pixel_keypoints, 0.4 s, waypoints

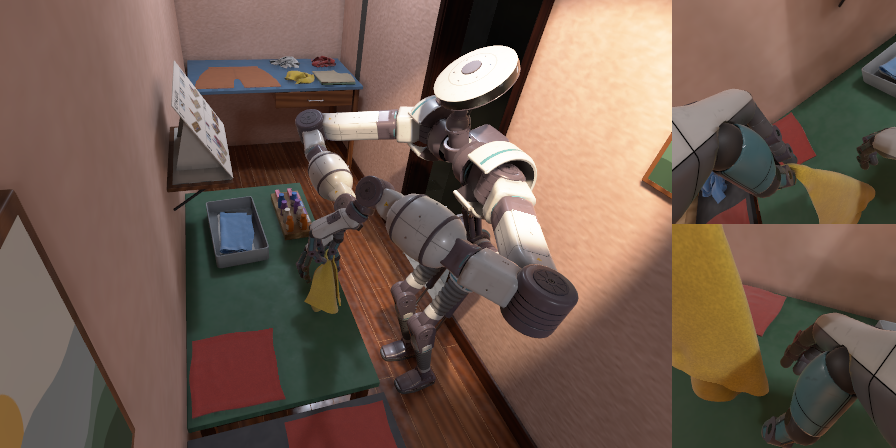R -51 176 1389, 4 95 29, -96 12 -26, 75, tips 21 10 153, 30 105 154, 6 106 154. L -33 89 1166, -8 78 62, 98 -6 20, 0, tips 21 -44 154, 32 -63 155, 6 -64 154. Base. Camera 1110, 7 -78 -62

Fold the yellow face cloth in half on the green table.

R485536483501581485471589483t500500500i500500500m500500500 L491496500491544500484545500t504467487i496522491m501508496 B500500500
